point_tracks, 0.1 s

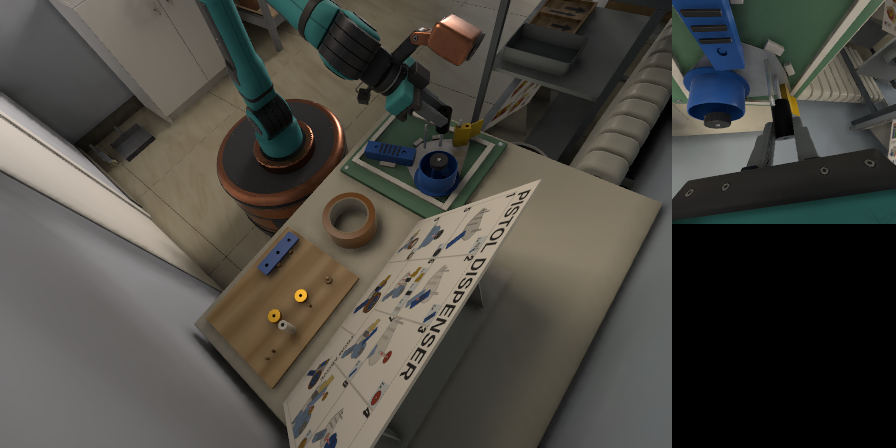R 207 -219 639, 83 35 44, 15 -89 43, 25. Camera 605, -19 -46 -87
0: (394.1, 79.7, 0.587)
1: (439.0, 121.3, 0.630)
2: (439.2, 104.6, 0.649)

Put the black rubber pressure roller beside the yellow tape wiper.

0: (394.3, 88.0, 0.602)
1: (438.1, 123.5, 0.651)
2: (438.2, 116.0, 0.659)
